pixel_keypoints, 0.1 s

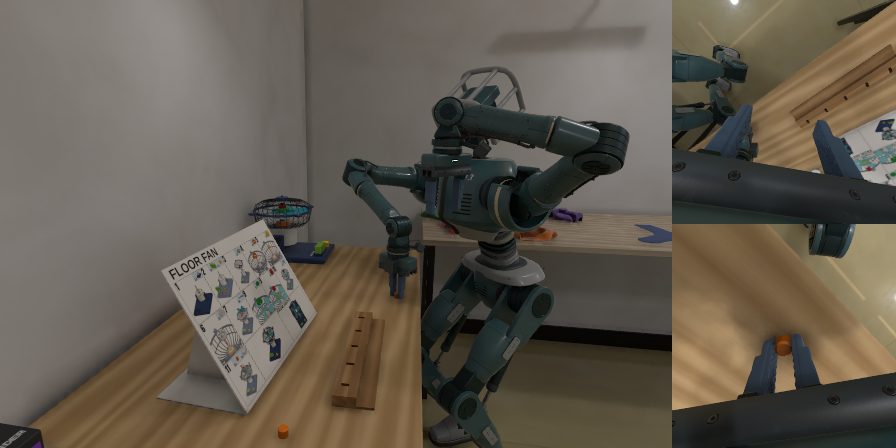R 186 211 1233, 1 97 23, 69 17 -70, 18. L 244 -38 917, 0 97 24, -87 11 -48, 68. Base. Camera 507, 0 -97 -23

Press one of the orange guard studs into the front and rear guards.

R561546500557600495562603505 L609394500 B500500500
